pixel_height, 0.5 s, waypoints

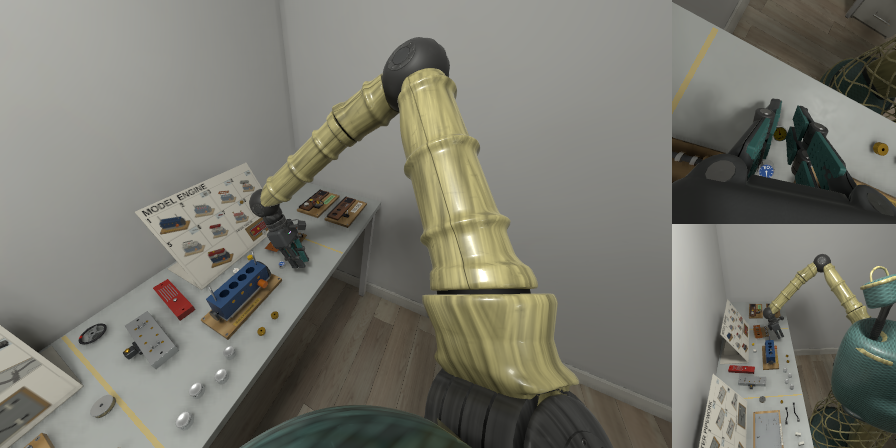R -127 564 540, 36 92 -12, -31 0 -95, 19. Base. Camera 622, 0 60 80, 100 0 0

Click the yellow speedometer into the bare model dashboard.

R310233094500436501481 B500500500
